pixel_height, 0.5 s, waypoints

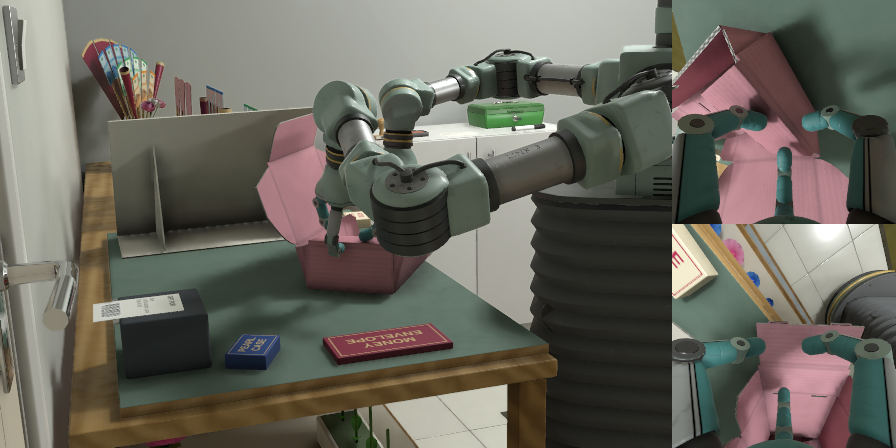R 101 389 1682, -9 100 -4, 65 2 -76, 75, tips 0 -30 132, 26 15 133, -66 38 146. L 2 344 1348, -3 94 35, -36 31 -88, 44, tips 0 30 133, 26 -13 132, -26 -15 133. Base. Camera 439, -1 23 97, 100 4 0

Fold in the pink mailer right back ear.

R380218046500500510499t500500500i500500499m501499500 L345248082500500501513t500500500i518494509m500500500 B500500500
